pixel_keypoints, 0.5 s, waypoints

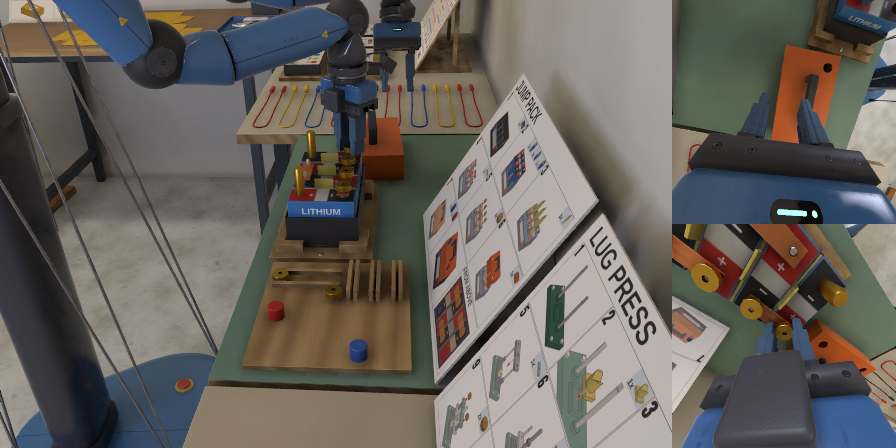R 26 -144 1133, 4 86 51, -71 -33 62, 25. L 127 -286 1279, 3 99 11, -100 2 4, 40. Base. Camera 570, -4 -86 -51

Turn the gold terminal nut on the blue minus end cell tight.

R511286500528384502498378498 L559204500 B500500500
